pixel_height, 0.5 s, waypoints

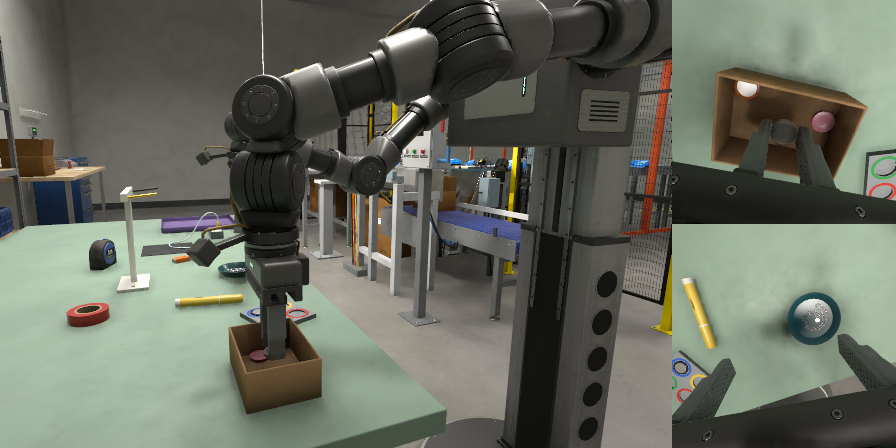R -212 160 887, -9 100 -2, -23 0 97, 110. L -79 246 491, 0 100 0, -38 0 93, 27. Camera 293, 0 18 98, 100 -1 0

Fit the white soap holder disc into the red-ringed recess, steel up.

R238221133 L285287087500500500497
